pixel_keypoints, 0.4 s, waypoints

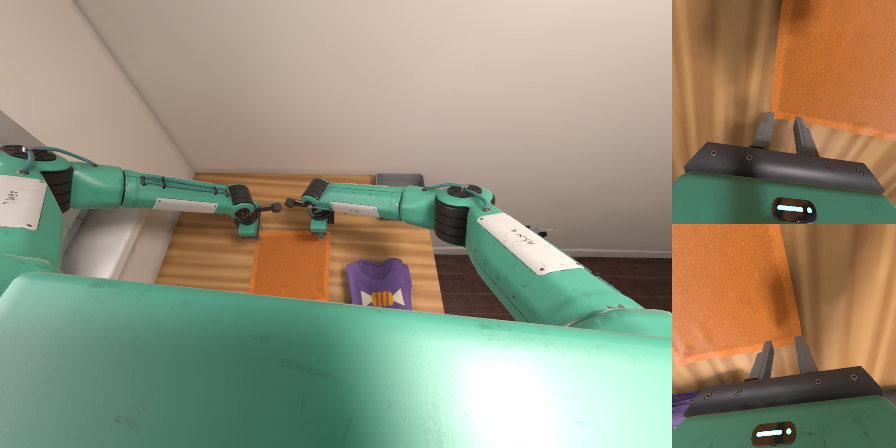R -50 24 902, 0 50 87, 4 -87 50, 32. L -266 30 899, -1 44 90, 2 90 -44, 30. Base. Head 6 60. Camera 856, 0 -50 -87

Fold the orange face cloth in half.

R484484524485520522485501521 L414487528422522520425504523 B500500500
